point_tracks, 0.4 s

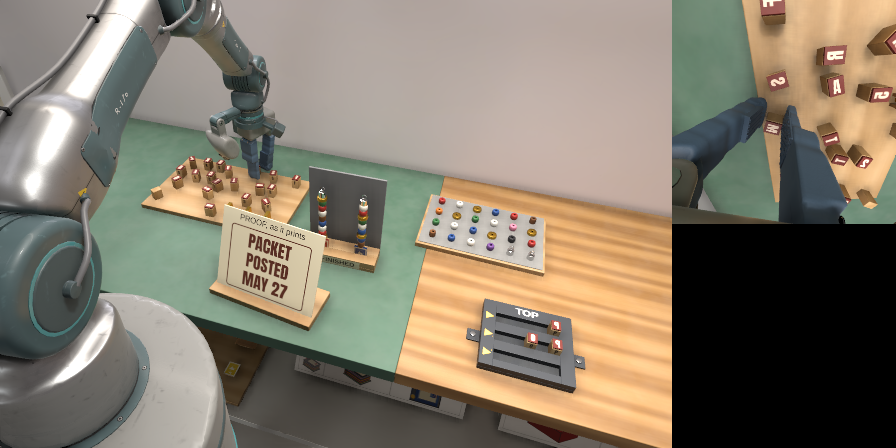R -195 -126 1153, -2 76 65, -62 50 -61, 23. Base. Camera 686, 2 -76 -65
0: (249.9, 126.8, 1.075)
1: (261.0, 167.2, 1.166)
2: (248.1, 174.8, 1.140)
base: (0.000, 0.000, 0.000)

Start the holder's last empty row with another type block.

0: (250.0, 127.0, 1.075)
1: (260.1, 168.0, 1.164)
2: (249.3, 174.4, 1.142)
